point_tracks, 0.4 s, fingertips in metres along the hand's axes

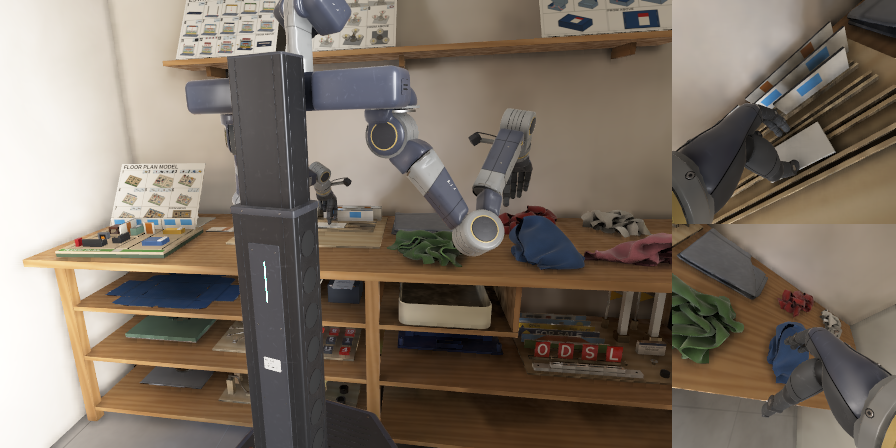R 480 -72 1176, 3 97 26, 42 -25 87, 96, tips 15 -12 123, 21 106 124, 4 106 125, -13 107 122, -28 104 102. L -20 -21 1725, 3 96 26, -20 26 -94, 48, tips 15 -15 125, 24 -78 126, 6 -79 126, -10 -40 66, -21 -39 60. Base. Camera 477, -3 -96 -26
0: (510.0, 153.8, 1.144)
1: (505.3, 201.3, 1.125)
2: (507.8, 193.2, 1.226)
3 thumb: (0.015, -0.012, 0.123)
4 index: (0.021, 0.106, 0.124)
5 middle: (0.004, 0.106, 0.125)
6 ring: (-0.013, 0.107, 0.122)
7 little: (-0.028, 0.104, 0.102)
10: (329.3, 189.1, 1.694)
11: (328.4, 220.1, 1.693)
12: (331.9, 215.8, 1.758)
13 thumb: (0.015, -0.015, 0.125)
14 index: (0.024, -0.078, 0.126)
15 middle: (0.006, -0.079, 0.126)
16 ring: (-0.010, -0.040, 0.066)
17 little: (-0.021, -0.039, 0.060)
base: (0.000, 0.000, 0.000)

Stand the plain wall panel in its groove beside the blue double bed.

0: (509.9, 153.9, 1.145)
1: (505.4, 201.4, 1.125)
2: (507.9, 193.3, 1.227)
10: (328.9, 190.9, 1.694)
11: (328.3, 221.8, 1.694)
12: (331.9, 217.5, 1.758)
